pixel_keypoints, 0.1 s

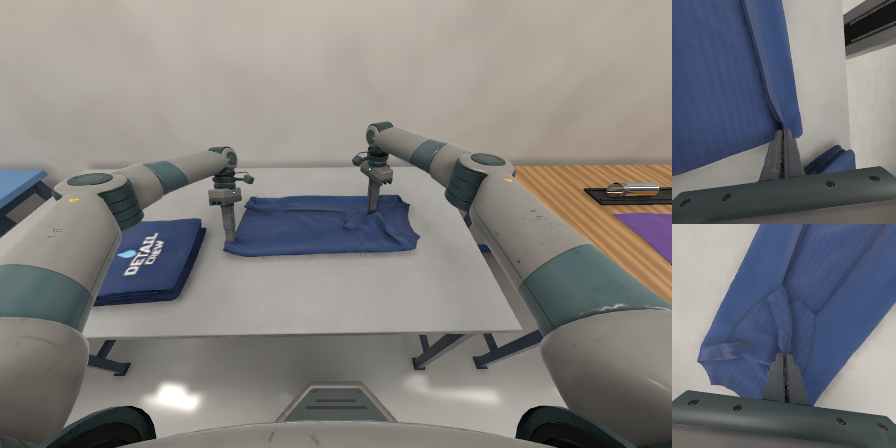R 135 -68 844, 0 80 61, -42 -55 72, 4. L -358 46 763, 0 98 22, 0 22 -98, 3. Base. Head 0 48. Camera 1434, 0 -67 -75

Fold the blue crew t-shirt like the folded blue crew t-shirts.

R538428505535473511534470502 L392464505393519499397514512 B500500500 E500499
